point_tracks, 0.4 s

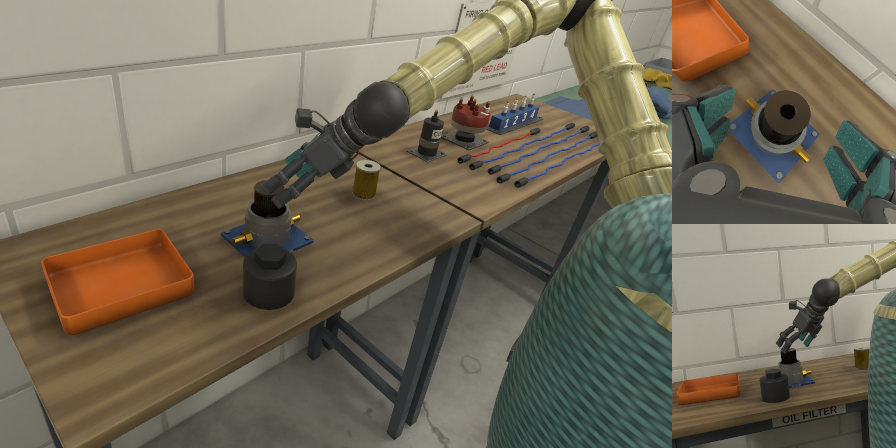R -96 -78 891, -73 45 52, 28 -50 82, 103. Camera 1428, 11 -83 -55
0: (330.1, 145.8, 0.829)
1: (269.8, 195.6, 0.841)
2: (294.5, 166.7, 0.942)

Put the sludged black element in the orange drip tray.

0: (315.7, 157.7, 0.851)
1: (256.8, 205.4, 0.864)
2: (282.3, 175.9, 0.964)
